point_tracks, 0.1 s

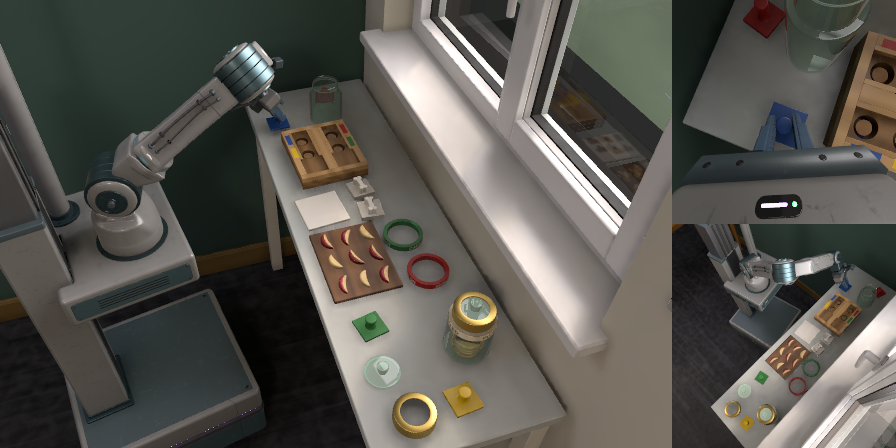R -165 -309 1759, 35 39 85, 68 52 -52, 23. Base. Camera 1079, -1 -70 -71
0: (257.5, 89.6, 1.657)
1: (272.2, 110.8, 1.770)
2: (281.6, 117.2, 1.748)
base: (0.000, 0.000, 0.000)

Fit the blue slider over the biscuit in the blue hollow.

0: (257.8, 81.1, 1.624)
1: (273.7, 103.6, 1.735)
2: (281.9, 109.1, 1.716)
